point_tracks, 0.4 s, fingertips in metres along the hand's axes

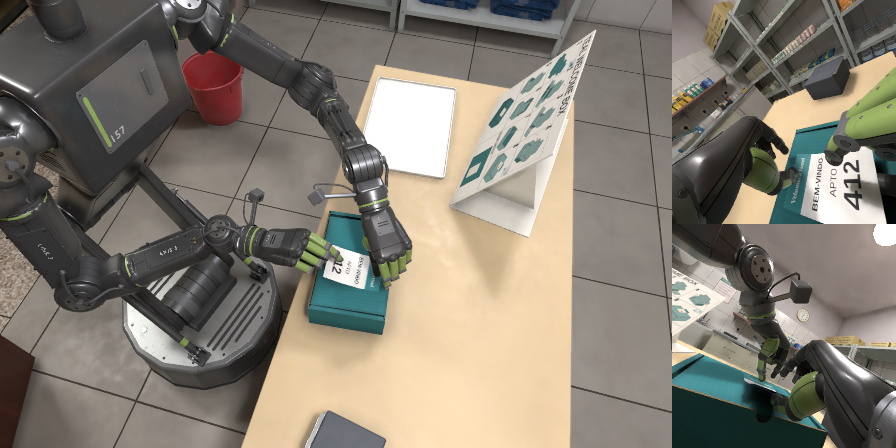R -9 70 977, 82 45 35, 49 -25 -83, 16, tips 14 24 124, 15 67 125, 6 43 74, -10 40 66, -21 40 59. L 90 105 968, 10 78 62, -33 -56 76, 13, tips 17 -27 124, 16 -65 125, 6 -43 74, -10 -40 66, -22 -39 60. Base. Camera 1759, 0 -55 -83
0: (278.0, 231.1, 0.935)
1: (325.9, 260.0, 0.992)
2: (334.8, 256.6, 0.962)
3 thumb: (0.014, 0.024, 0.124)
4 index: (0.015, 0.067, 0.125)
5 middle: (0.006, 0.043, 0.074)
6 ring: (-0.010, 0.040, 0.066)
7 little: (-0.021, 0.040, 0.059)
10: (378.1, 229.6, 0.894)
11: (377.6, 271.5, 0.981)
12: (384.3, 282.2, 0.956)
13 thumb: (0.017, -0.027, 0.124)
14 index: (0.016, -0.065, 0.125)
15 middle: (0.006, -0.043, 0.074)
16 ring: (-0.010, -0.040, 0.066)
17 little: (-0.022, -0.039, 0.060)
base: (0.000, 0.000, 0.000)

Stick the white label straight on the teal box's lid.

0: (277.6, 230.9, 0.935)
1: (325.7, 259.8, 0.992)
2: (334.0, 256.6, 0.964)
3 thumb: (0.014, 0.027, 0.124)
6 ring: (-0.010, 0.041, 0.065)
10: (378.3, 232.6, 0.907)
11: (376.6, 271.1, 1.000)
12: (385.9, 286.2, 0.965)
13 thumb: (0.006, -0.014, 0.125)
14 index: (0.015, -0.065, 0.126)
base: (0.000, 0.000, 0.001)
